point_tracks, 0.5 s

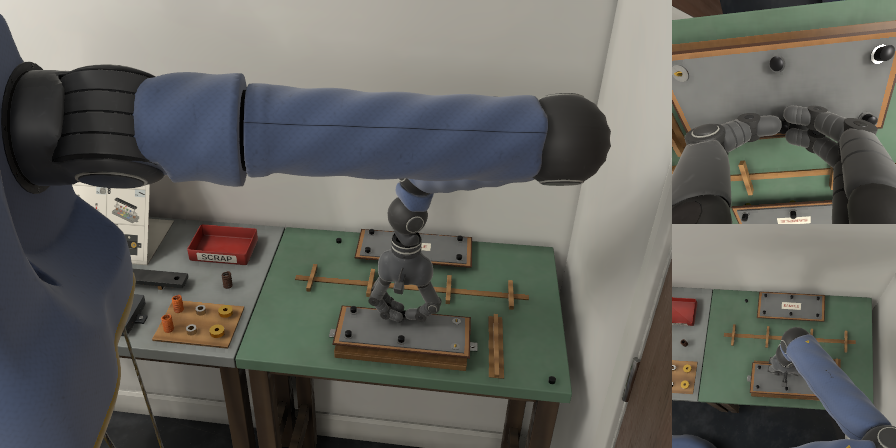R 144 196 1534, 3 81 58, -95 -16 27, 3, tips 0 -15 159, 15 9 159, -15 13 160. Base. Camera 1909, -3 -82 -57
0: (404.3, 271.5, 1.465)
1: (408.0, 316.3, 1.531)
2: (397.3, 314.1, 1.538)
3: (0.000, -0.015, 0.159)
4: (0.015, 0.009, 0.159)
5: (-0.015, 0.013, 0.160)
base: (0.000, 0.000, 0.000)

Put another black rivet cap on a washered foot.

0: (404.2, 271.5, 1.465)
1: (409.1, 316.6, 1.531)
2: (396.0, 313.9, 1.538)
3: (0.000, -0.018, 0.159)
4: (0.015, 0.012, 0.159)
5: (-0.015, 0.016, 0.160)
